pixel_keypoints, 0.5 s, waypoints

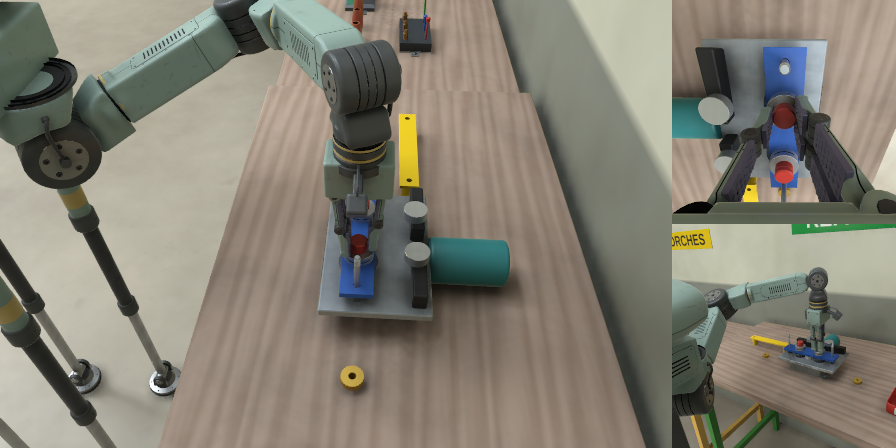R 32 18 751, 3 71 71, -100 -3 7, 23. Base. Camera 670, -1 -71 -71

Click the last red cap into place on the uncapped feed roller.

R523418501535519501510517500 B500500500
